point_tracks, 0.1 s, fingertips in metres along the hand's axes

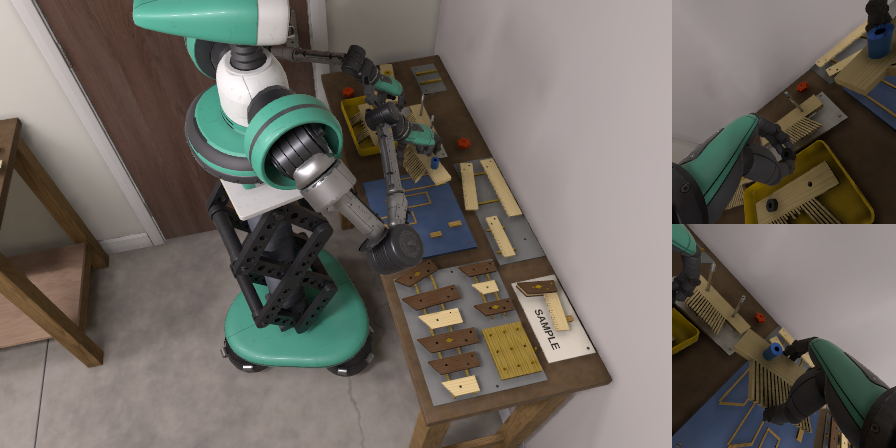R 218 -184 1405, 10 61 79, 91 -37 17, 83, tips 15 -2 124, 24 96 125, 6 96 125, -10 43 56, -22 42 51. L 160 -334 1565, 4 59 80, -98 19 -9, 14, tips 15 -33 124, 25 -62 126, 6 -62 125, -10 -42 56, -22 -41 51. Base. Camera 2033, -4 -59 -81
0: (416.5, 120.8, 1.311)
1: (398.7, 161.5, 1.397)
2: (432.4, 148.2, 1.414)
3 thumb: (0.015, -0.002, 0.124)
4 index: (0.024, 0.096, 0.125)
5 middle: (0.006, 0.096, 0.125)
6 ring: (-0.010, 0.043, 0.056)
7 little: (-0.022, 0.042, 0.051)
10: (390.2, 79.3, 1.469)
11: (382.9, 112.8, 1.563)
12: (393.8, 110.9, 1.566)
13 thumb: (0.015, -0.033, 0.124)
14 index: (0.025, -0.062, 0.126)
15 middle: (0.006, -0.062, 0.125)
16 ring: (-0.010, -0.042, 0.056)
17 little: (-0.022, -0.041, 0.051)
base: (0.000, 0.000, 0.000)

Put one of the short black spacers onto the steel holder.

0: (416.9, 120.9, 1.311)
1: (401.4, 160.5, 1.398)
2: (430.2, 149.1, 1.412)
3 thumb: (0.017, 0.029, 0.123)
4 index: (0.023, 0.078, 0.126)
5 middle: (0.006, 0.080, 0.124)
7 little: (-0.021, 0.042, 0.051)
10: (408.0, 75.0, 1.444)
11: (401.7, 108.9, 1.540)
12: (408.2, 107.8, 1.541)
13 thumb: (0.016, -0.046, 0.121)
14 index: (0.023, -0.055, 0.124)
15 middle: (0.006, -0.057, 0.123)
17 little: (-0.022, -0.042, 0.050)
